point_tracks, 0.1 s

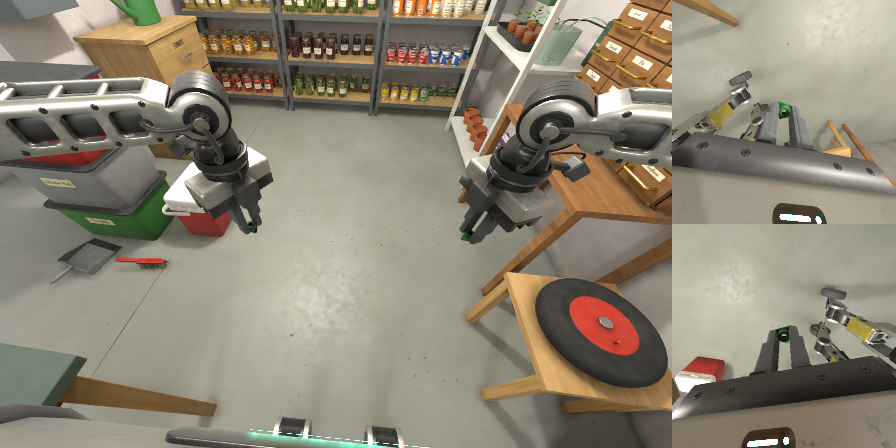R 239 13 433, -1 64 77, 30 74 -61, 16. L -156 -3 446, 0 64 77, 65 -59 49, 15. Base. Camera 513, 0 -64 -77
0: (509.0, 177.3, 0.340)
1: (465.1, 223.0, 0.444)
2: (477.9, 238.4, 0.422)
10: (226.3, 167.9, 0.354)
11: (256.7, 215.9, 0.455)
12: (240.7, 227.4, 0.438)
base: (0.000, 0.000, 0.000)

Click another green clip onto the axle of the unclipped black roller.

0: (508.6, 176.9, 0.341)
1: (467.7, 226.1, 0.439)
2: (474.9, 234.7, 0.427)
10: (225.9, 167.9, 0.354)
11: (253.2, 218.2, 0.451)
12: (244.1, 224.8, 0.442)
base: (-0.050, 0.001, -0.081)
